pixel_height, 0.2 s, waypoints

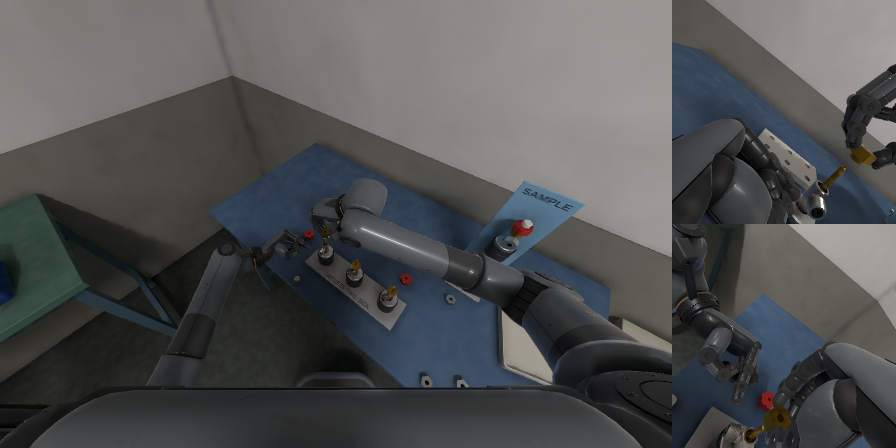R -30 519 380, -2 100 1, -72 -2 69, 16, tips 16 31 123, 25 66 124, 6 61 124, -14 43 56. L -93 602 376, 96 25 -13, -13 -1 -99, 0, tips 23 -44 81, 24 -48 124, 6 -44 75, -13 -40 67. Base. Head 0 52. Camera 695, 0 79 62, 100 0 0

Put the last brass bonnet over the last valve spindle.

R324231171500502502485t502515496i500493498m500491496r500500500 L306247093t500500499i500500500m500500500r500500500 B500500500
